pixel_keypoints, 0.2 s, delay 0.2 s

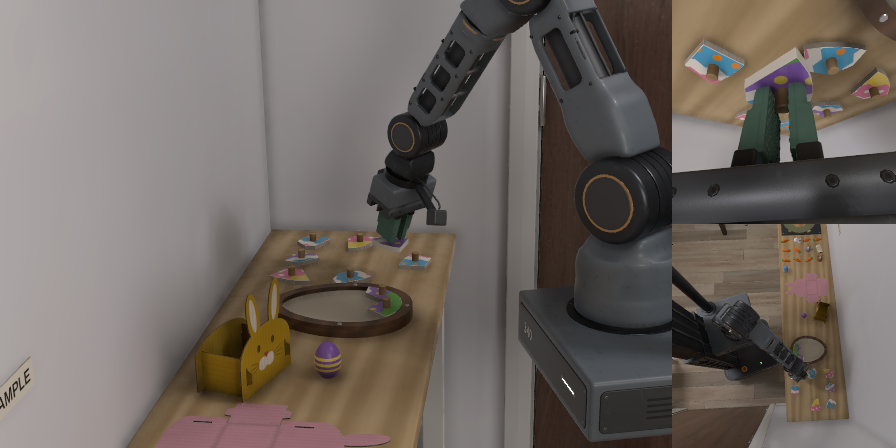R 91 9 1836, -18 81 56, -77 24 -60, 11. Base. Camera 690, -3 -95 -32

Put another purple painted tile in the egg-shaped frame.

R561437459539535451535540451 B500500500
